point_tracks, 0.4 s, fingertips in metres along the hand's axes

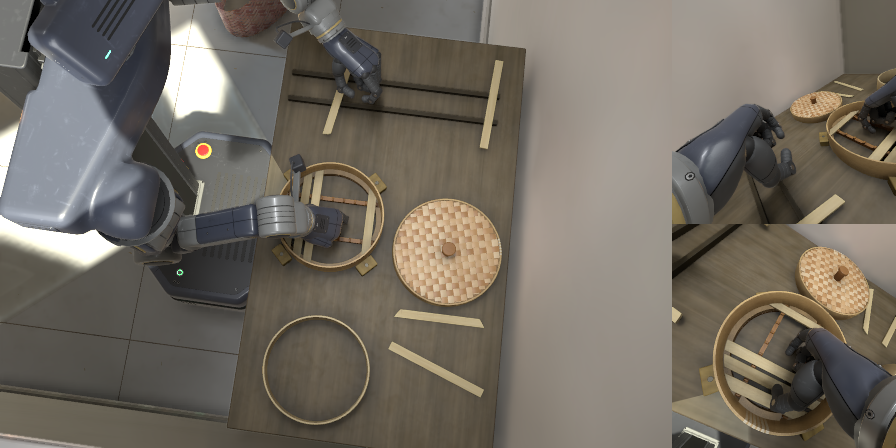R -43 -15 1473, -25 -4 97, 95 17 25, 33, tips 15 15 114, 15 82 116, 7 43 74, -10 40 66, -22 40 59. L 46 -243 1413, 14 67 73, -81 -35 47, 8, tips 18 -30 106, 18 -64 108, 6 -43 74, -10 -40 66, -21 -39 60. Base. Camera 1463, -1 -22 -98
0: (327.8, 217.1, 1.357)
1: (301.2, 213.2, 1.467)
2: (326.2, 217.6, 1.480)
3 thumb: (0.015, 0.015, 0.114)
4 index: (0.015, 0.082, 0.116)
5 middle: (0.007, 0.043, 0.074)
6 ring: (-0.010, 0.040, 0.066)
7 little: (-0.022, 0.040, 0.059)
10: (351.4, 47.1, 1.325)
11: (352.7, 97.1, 1.419)
12: (364.6, 101.0, 1.406)
13 thumb: (0.018, -0.030, 0.106)
14 index: (0.018, -0.064, 0.108)
15 middle: (0.006, -0.043, 0.074)
16 ring: (-0.010, -0.040, 0.066)
17 little: (-0.021, -0.039, 0.060)
base: (0.000, 0.000, 0.000)

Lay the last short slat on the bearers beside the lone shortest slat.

0: (352.1, 227.0, 1.318)
1: (319.6, 228.9, 1.425)
2: (350.2, 229.2, 1.442)
3 thumb: (0.015, 0.007, 0.120)
4 index: (0.015, 0.087, 0.121)
5 middle: (0.007, 0.043, 0.075)
7 little: (-0.021, 0.039, 0.058)
10: (351.5, 47.1, 1.325)
11: (352.8, 97.2, 1.419)
12: (364.6, 101.0, 1.406)
13 thumb: (0.018, -0.030, 0.107)
